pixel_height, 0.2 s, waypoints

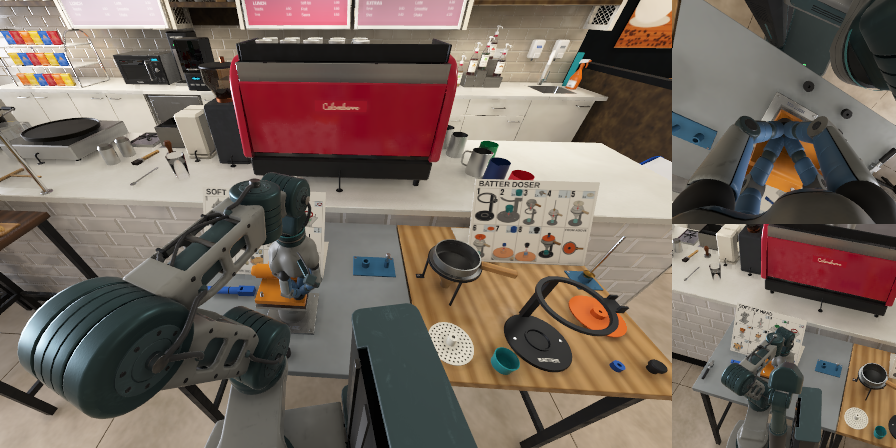R -90 510 383, 0 100 0, -95 0 31, 6, tips 0 -12 158, 12 0 158, 0 12 158, -12 0 157. Base. Head -98 39. Camera 724, 0 63 77, 100 0 0

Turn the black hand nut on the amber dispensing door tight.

R297287210500555500499t500500501i500500500m500500500r500500501 B500500500
